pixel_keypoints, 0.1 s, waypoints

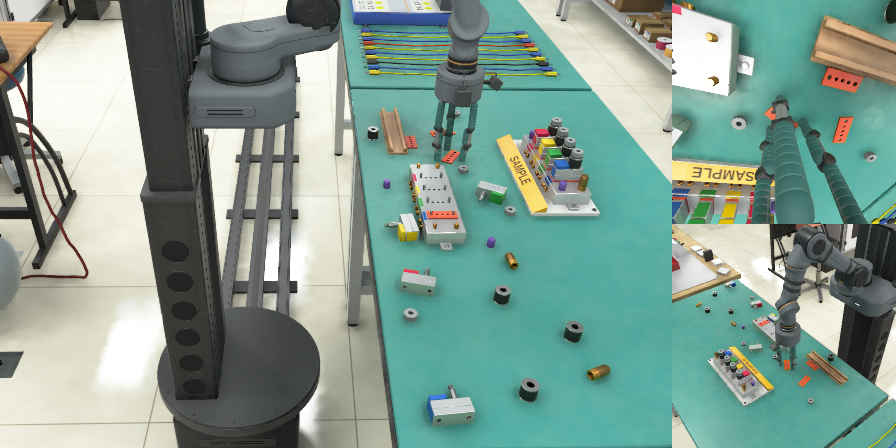R 258 -165 1523, -3 81 58, -86 -32 40, 49. Base. Camera 759, 3 -81 -58

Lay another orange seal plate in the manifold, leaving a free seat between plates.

R617319499621395502602387497 B500500500
